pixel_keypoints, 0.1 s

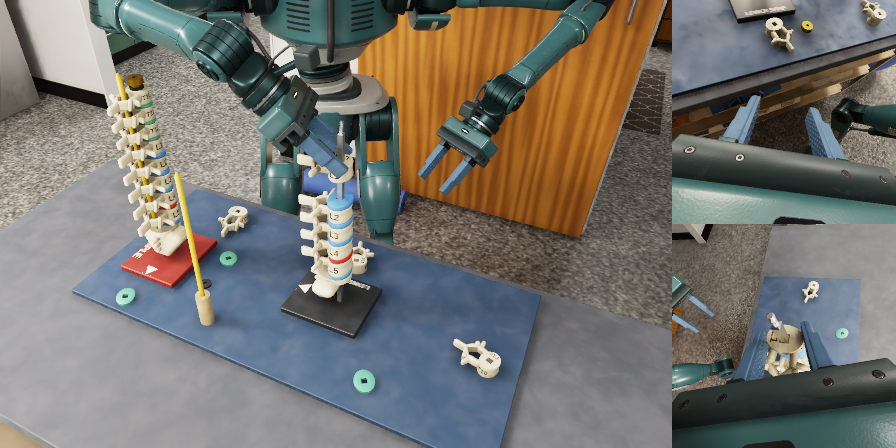R 6 -92 763, 71 61 35, -14 60 -79, 40. L 196 -86 1069, -61 78 13, -52 -52 67, 55. Base. Camera 701, 0 -79 -61

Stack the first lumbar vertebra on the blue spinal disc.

R440346529505416522500445532 L637361500 B500500500
